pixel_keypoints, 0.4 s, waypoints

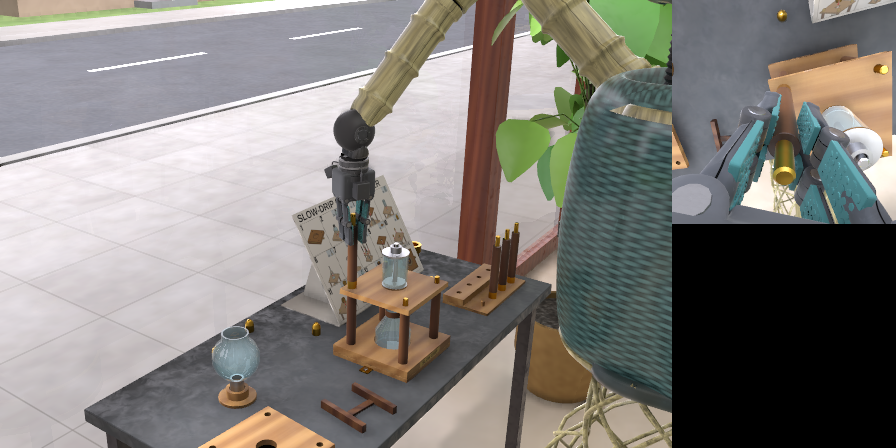R 37 20 1655, 0 93 37, 91 -15 38, 18. Base. Camera 919, 1 -93 -36

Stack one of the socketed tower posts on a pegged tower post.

R516437501512515503520513499 B500500500
